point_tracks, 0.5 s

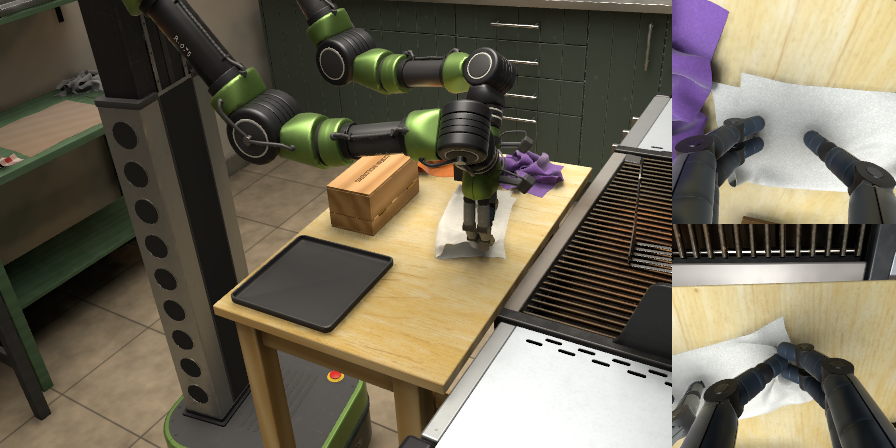R 248 18 1188, 13 84 53, -48 53 -70, 0, tips 0 -5 145, 12 2 147, -12 3 145. L 279 -46 1336, 11 86 50, -32 51 -80, 38, tips 0 28 145, 12 -27 146, -12 -27 146. Base. Camera 687, -11 -85 -51
0: (481.3, 171.1, 1.124)
1: (484.9, 230.6, 1.196)
2: (480.9, 237.0, 1.181)
3: (0.000, -0.005, 0.145)
4: (0.012, 0.002, 0.147)
5: (-0.012, 0.003, 0.145)
10: (482.8, 140.4, 1.276)
11: (480.5, 206.3, 1.313)
12: (485.3, 191.5, 1.359)
13: (0.000, 0.028, 0.145)
14: (0.012, -0.027, 0.146)
15: (-0.012, -0.027, 0.146)
base: (0.000, 0.000, 0.000)

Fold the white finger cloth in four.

0: (487.7, 171.9, 1.126)
1: (490.0, 231.2, 1.198)
2: (487.1, 237.7, 1.183)
3: (0.000, 0.026, 0.122)
4: (0.012, -0.025, 0.130)
5: (-0.012, -0.020, 0.132)
10: (482.9, 140.7, 1.276)
11: (480.5, 206.6, 1.313)
12: (485.4, 191.7, 1.360)
13: (0.000, 0.029, 0.145)
14: (0.012, -0.028, 0.147)
15: (-0.012, -0.028, 0.147)
